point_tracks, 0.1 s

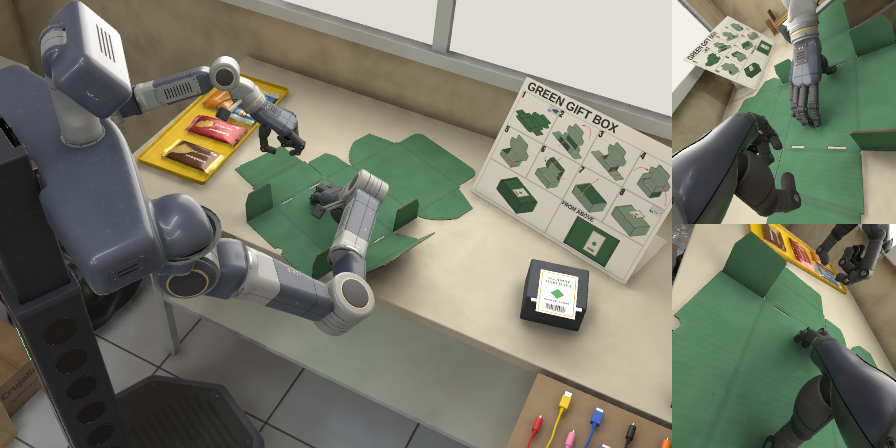R -8 7 1787, -2 69 72, -50 -63 59, 96, tips 15 -37 105, 21 130 107, 4 131 107, -13 131 104, -30 124 84. L -124 -163 1825, 10 73 68, -96 -12 26, 19, tips 17 -23 106, 17 -71 107, 6 -43 74, -9 -40 67, -22 -39 60. Base. Camera 1263, 2 -71 -71
0: (332.2, 188.7, 1.700)
1: (344.0, 242.2, 1.752)
2: (319.2, 210.4, 1.821)
3: (0.015, -0.037, 0.105)
4: (0.021, 0.130, 0.107)
5: (0.004, 0.131, 0.107)
6: (-0.013, 0.131, 0.104)
7: (-0.030, 0.124, 0.084)
10: (275.1, 112.4, 1.744)
11: (275.0, 153.5, 1.830)
12: (290.5, 155.0, 1.820)
13: (0.017, -0.023, 0.106)
14: (0.017, -0.071, 0.107)
15: (0.006, -0.043, 0.074)
16: (-0.009, -0.040, 0.067)
17: (-0.022, -0.039, 0.060)
base: (0.000, 0.000, 0.000)

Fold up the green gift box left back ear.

0: (332.0, 192.5, 1.709)
1: (343.7, 246.3, 1.758)
2: (319.3, 215.2, 1.829)
3: (0.016, -0.031, 0.109)
5: (0.002, 0.116, 0.115)
6: (-0.012, 0.131, 0.104)
7: (-0.031, 0.125, 0.084)
10: (291.5, 103.3, 1.775)
11: (290.8, 144.0, 1.861)
12: (306.1, 145.4, 1.851)
13: (0.016, -0.023, 0.106)
14: (0.017, -0.070, 0.107)
15: (0.006, -0.043, 0.075)
16: (-0.010, -0.040, 0.067)
17: (-0.021, -0.040, 0.059)
